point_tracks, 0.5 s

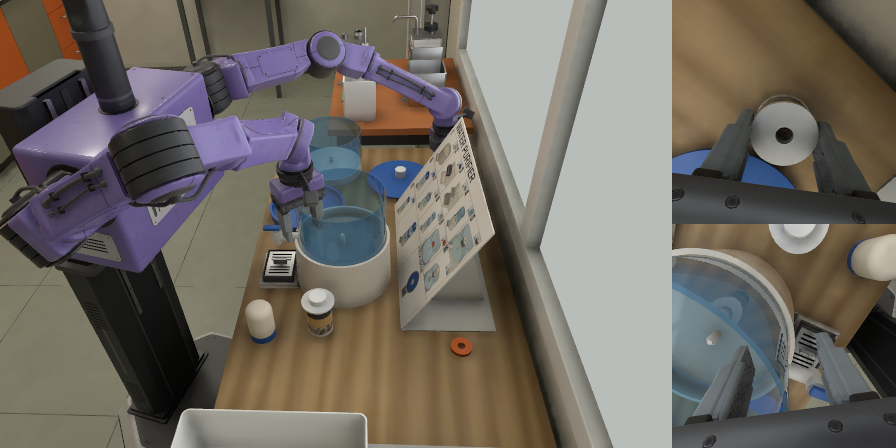R -68 7 1046, 6 77 63, -85 37 -38, 58. L 317 -161 1458, 19 71 68, 44 55 -70, 55. Base. Camera 850, -5 -77 -63
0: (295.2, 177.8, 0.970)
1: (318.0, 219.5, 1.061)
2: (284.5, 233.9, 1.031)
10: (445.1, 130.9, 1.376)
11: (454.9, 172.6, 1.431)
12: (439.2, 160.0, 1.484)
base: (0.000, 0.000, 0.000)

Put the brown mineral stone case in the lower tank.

0: (294.2, 168.6, 0.957)
1: (317.4, 211.4, 1.048)
2: (283.5, 226.0, 1.018)
10: (445.7, 123.1, 1.361)
11: (454.4, 164.6, 1.420)
12: (440.7, 153.9, 1.465)
